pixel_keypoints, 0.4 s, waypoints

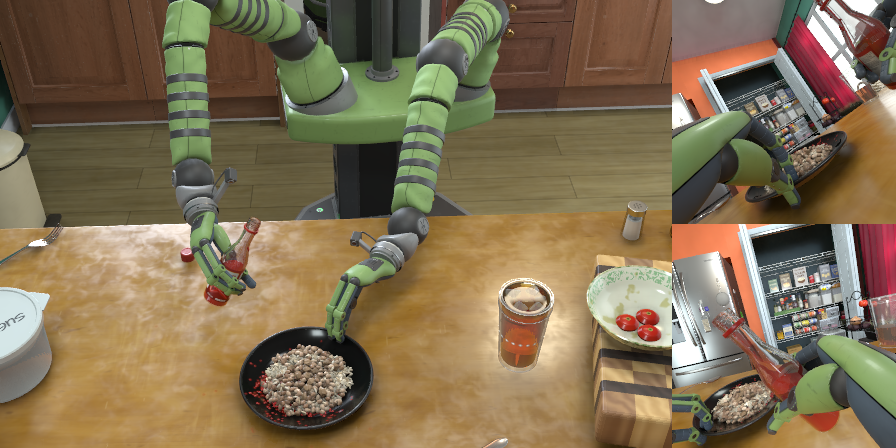R -165 105 1554, 63 77 -5, -39 26 -88, 22, tips 14 25 148, 22 65 143, 6 58 144. L 6 194 1531, -34 94 -4, 38 18 91, 8, tips 15 -26 147, 23 -49 144, 6 -50 144. Camera 1139, -3 -78 -63

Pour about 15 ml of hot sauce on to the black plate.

R362501539415552528408562539t503529496i499484496m500491497 L525567500504662498500662503t500497500i499502499m500502499
